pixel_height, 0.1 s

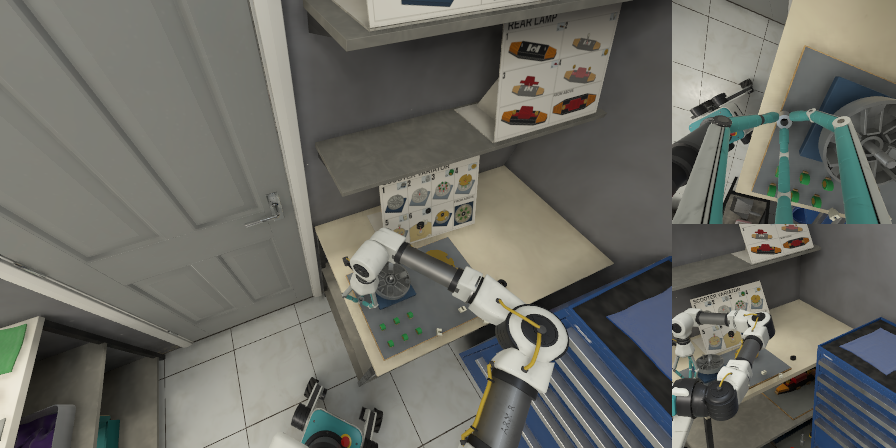R 83 885 302, 0 100 0, 98 0 20, 18, tips 0 -15 199, 14 8 199, -13 8 199. Base. Camera 919, 0 82 57, 100 0 0

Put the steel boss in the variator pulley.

R360297043500500500485t500512496i485490493m515491494 B500500500
